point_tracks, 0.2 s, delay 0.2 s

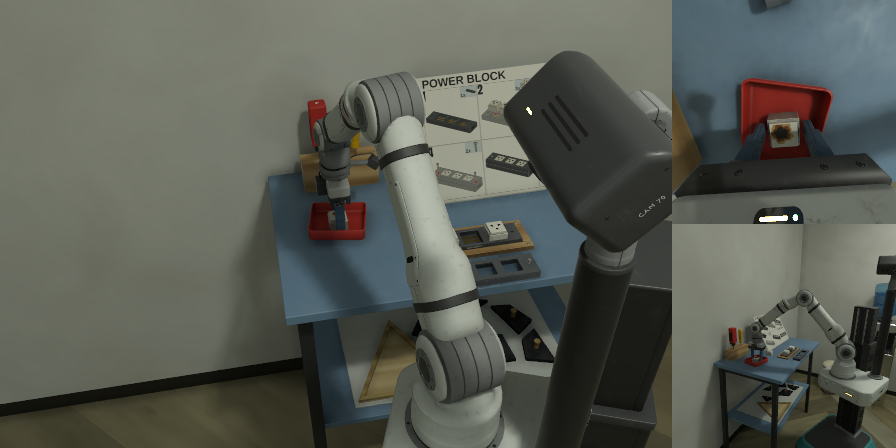R 6 -17 1517, 6 78 62, 15 61 -78, 54. Base. Camera 958, -6 -78 -62
0: (334.5, 173.0, 1.442)
1: (335.0, 206.5, 1.545)
2: (339.9, 225.6, 1.488)
base: (0.000, 0.000, 0.000)

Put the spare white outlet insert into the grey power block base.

0: (334.8, 162.1, 1.424)
1: (335.5, 196.7, 1.528)
2: (340.6, 215.6, 1.470)
base: (0.000, 0.000, 0.001)
